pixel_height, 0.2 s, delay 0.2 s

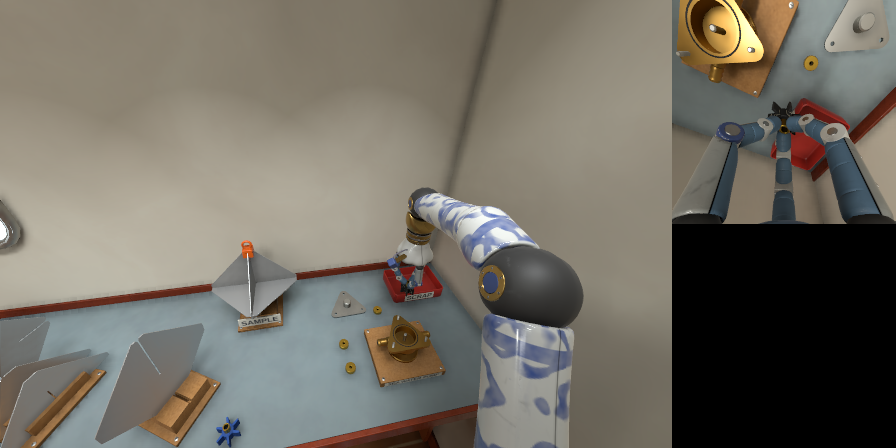R 209 531 528, 0 100 -1, -13 1 99, 8, tips 0 -12 146, 10 6 146, -10 5 146. Base. Camera 669, 0 54 84, 100 0 0

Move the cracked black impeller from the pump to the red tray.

R406270106501503499492t500506498i492495496m508495496 B500500500
